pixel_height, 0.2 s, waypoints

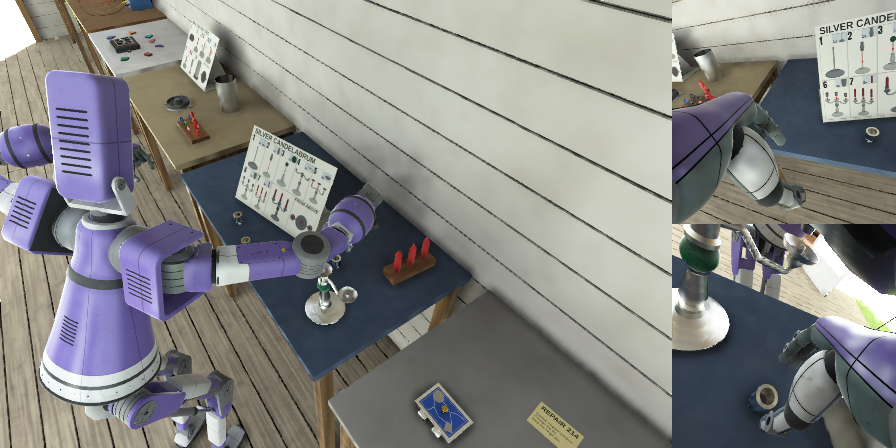R -8 954 862, 0 100 0, -98 0 -18, 66, tips 15 7 125, 23 87 125, 6 87 125, -10 40 66. L -641 782 1059, 32 94 -11, -35 1 -94, 37, tips 15 -11 124, 15 -82 125, 6 -44 74, -10 -40 66. Base. Camera 1035, -1 70 72, 100 1 0

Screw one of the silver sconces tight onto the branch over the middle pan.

R335249080500500500497t500502500i500497500m500497500r500500500 L143171252t500500500i500500500m500500500r500499499 B500500500
